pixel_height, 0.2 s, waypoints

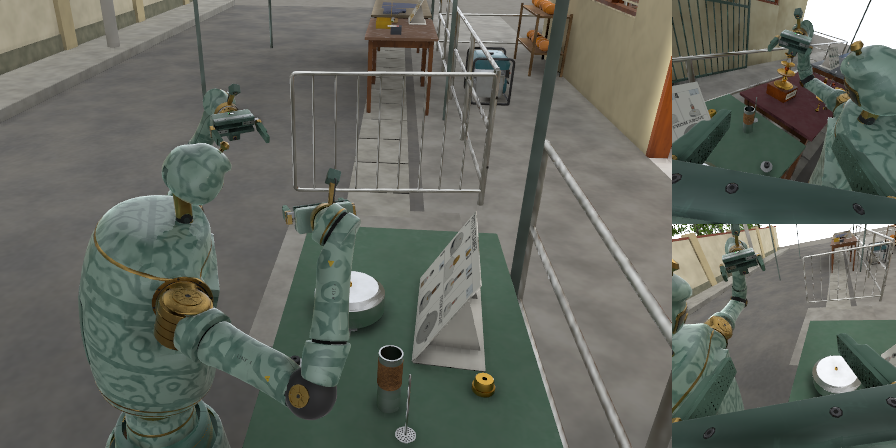R -44 536 1116, -23 24 94, 97 -4 24, 110. L -237 515 1469, 45 24 -86, -89 2 -46, 110. Base. Camera 1048, 0 46 89, 100 0 0

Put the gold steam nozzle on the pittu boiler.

R313206512 L244140533 B524526504
